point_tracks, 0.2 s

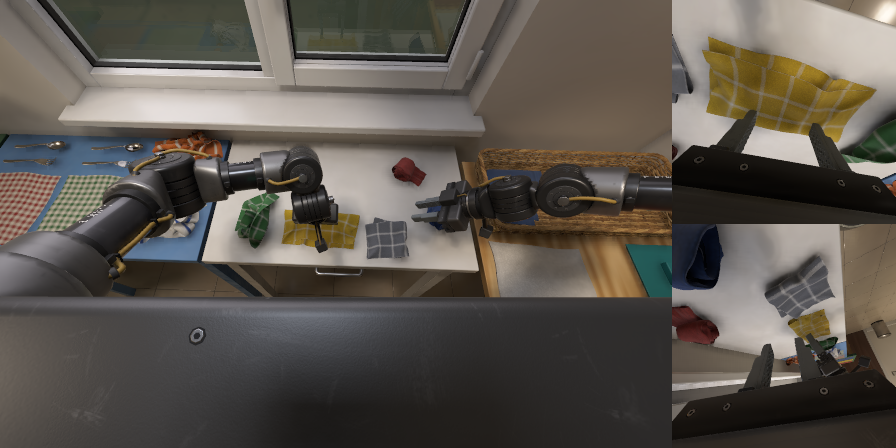R 212 -32 692, -65 8 76, -37 84 -41, 31. L -49 -11 776, 1 14 99, -100 -3 2, 74. Base. Head 0 64. Camera 1538, 0 -43 -90
0: (466.1, 203.8, 0.601)
1: (420.7, 202.3, 0.702)
2: (415.9, 218.6, 0.682)
10: (314.1, 211.2, 0.658)
11: (301.4, 218.5, 0.777)
12: (334.3, 219.4, 0.776)
base: (0.000, 0.000, 0.000)
head: (0.001, 1.121)

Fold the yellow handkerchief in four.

0: (466.0, 203.9, 0.601)
1: (420.6, 202.3, 0.703)
2: (415.8, 218.6, 0.682)
10: (314.3, 212.7, 0.661)
11: (301.6, 219.4, 0.780)
12: (334.3, 220.4, 0.779)
